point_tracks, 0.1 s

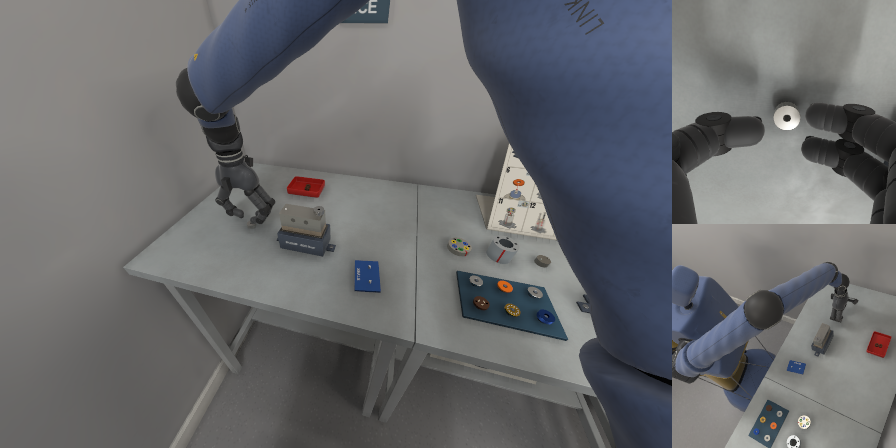R -255 -19 705, 0 76 65, 97 16 -18, 30, tips 0 -27 158, 15 26 160, -15 26 160. Base. Head 3 40. Camera 479, 0 -76 -65
0: (237.1, 180.9, 0.627)
1: (240.2, 215.3, 0.710)
2: (255.8, 218.0, 0.700)
3: (0.000, -0.027, 0.158)
4: (0.015, 0.026, 0.160)
5: (-0.015, 0.026, 0.160)
base: (0.000, 0.000, 0.000)
head: (0.053, 0.701)

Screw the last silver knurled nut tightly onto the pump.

0: (237.1, 180.9, 0.628)
1: (240.3, 215.4, 0.710)
2: (255.6, 218.0, 0.701)
3: (0.000, -0.026, 0.159)
4: (0.015, 0.024, 0.160)
5: (-0.015, 0.024, 0.160)
head: (0.055, 0.701)
